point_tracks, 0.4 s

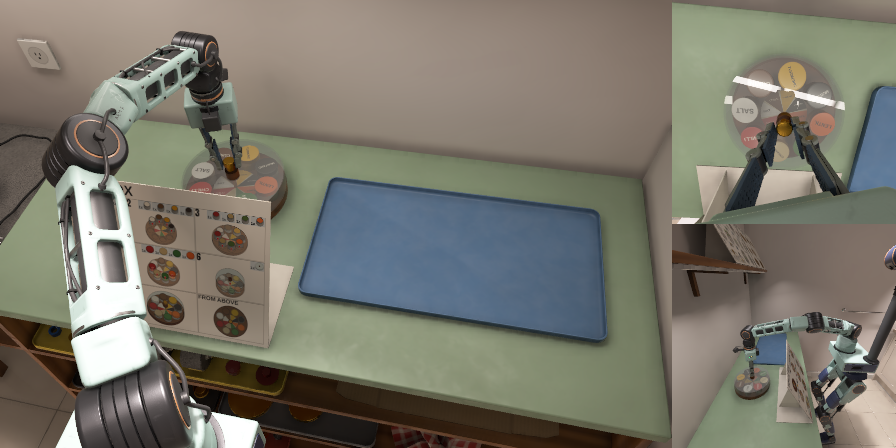R -238 -143 1300, 7 61 79, 99 -13 2, 28. Base. Camera 1043, -6 -61 -79
0: (214.1, 116.6, 1.205)
1: (215.8, 159.1, 1.299)
2: (237.3, 156.2, 1.300)
base: (0.000, 0.000, 0.000)

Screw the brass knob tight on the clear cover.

0: (213.5, 116.8, 1.205)
1: (215.3, 165.2, 1.289)
2: (236.9, 150.6, 1.311)
